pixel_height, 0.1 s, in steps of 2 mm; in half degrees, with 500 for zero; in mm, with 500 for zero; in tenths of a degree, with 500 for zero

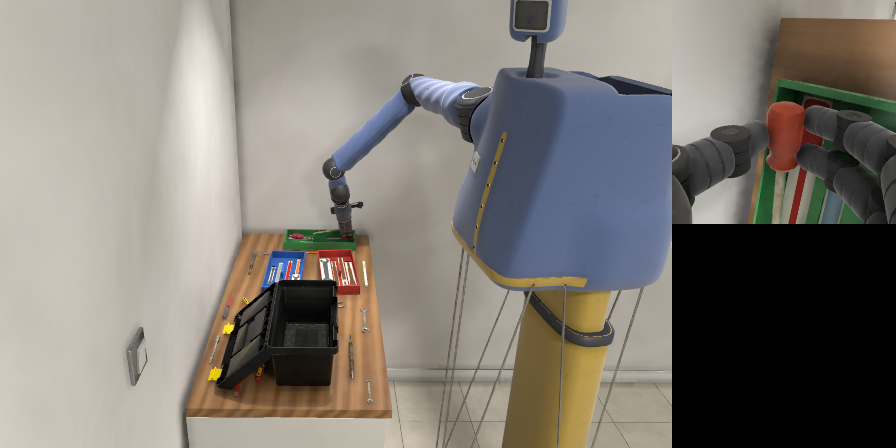R 56 994 2306, 12 82 56, 12 55 -83, 20, tips 0 -21 176, 15 23 177, -15 21 178. Base. Camera 1061, 1 39 92, 100 -1 0

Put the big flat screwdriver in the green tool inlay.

R345228028500500500485t500526488i500480492m500480491 B500500500
